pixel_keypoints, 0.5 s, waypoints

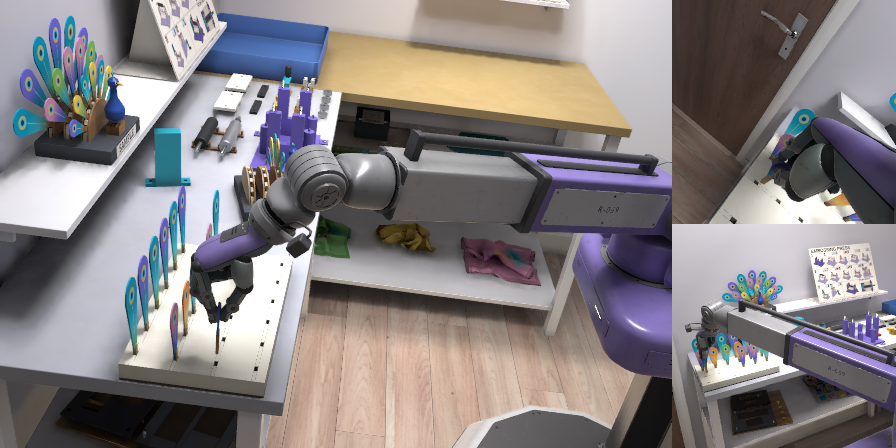R -158 119 964, -12 90 43, -99 -9 -8, 0, tips 15 41 121, 24 53 121, 6 53 122, -8 29 68, -16 30 59. Base. Camera 698, 11 -85 -51

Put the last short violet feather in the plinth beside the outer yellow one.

R420452543421548569404546567t502514494i498494498m500494497r499500495l500501499 B500500500
